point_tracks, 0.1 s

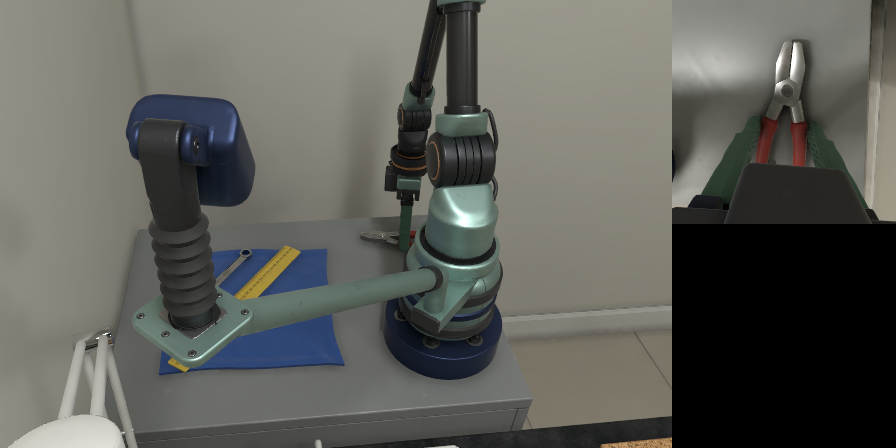R 125 21 1142, -1 84 54, 12 -53 84, 48. Camera 728, 3 -79 -61
0: (408.3, 176.7, 1.077)
1: (402.8, 245.2, 1.113)
2: (403.7, 224.9, 1.170)

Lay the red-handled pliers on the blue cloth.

0: (408.6, 174.3, 1.074)
1: (403.2, 241.5, 1.115)
2: (403.9, 224.2, 1.163)
